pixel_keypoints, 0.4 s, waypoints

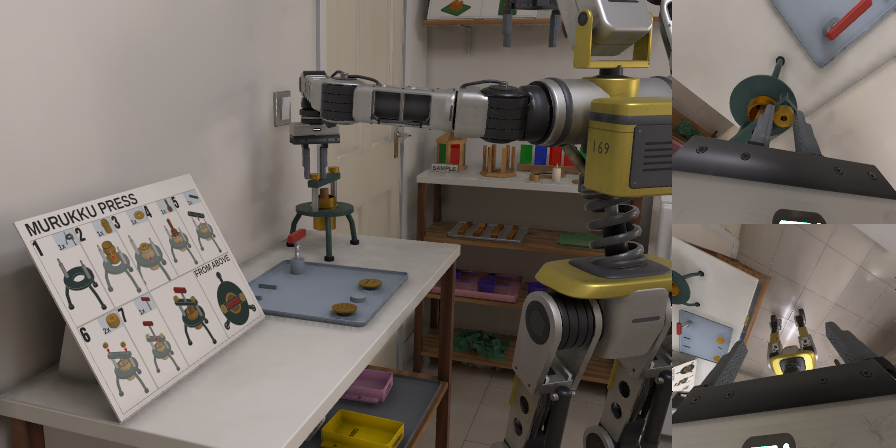R 454 -425 1688, 0 97 23, 96 -7 28, 110. L -50 -119 1711, 0 97 24, -97 6 -24, 27. Base. Camera 486, 0 -97 -23

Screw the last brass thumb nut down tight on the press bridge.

R695150500 L478348500472423506485424495 B500500500
